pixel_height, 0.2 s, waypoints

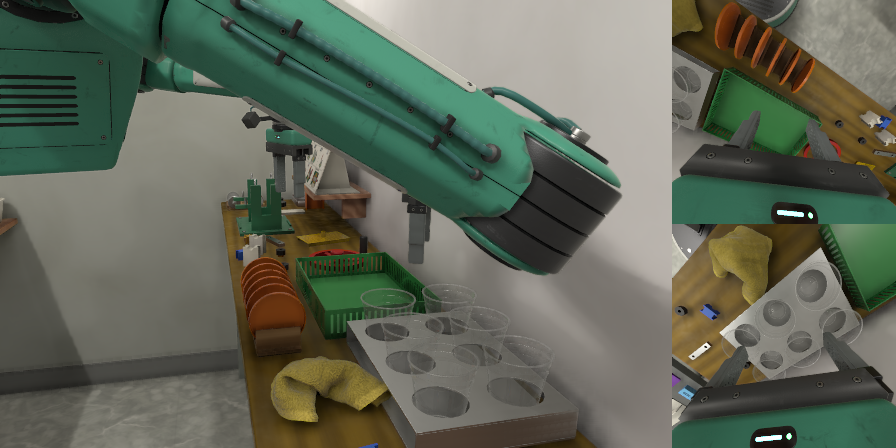R 127 217 778, 0 100 1, 23 -1 97, 108. L -95 189 1090, 1 100 0, -57 1 83, 66. Base. Camera 452, 0 23 97, 100 0 0

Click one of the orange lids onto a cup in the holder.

R438224261500466499500 L284216221500509500482 B500500500
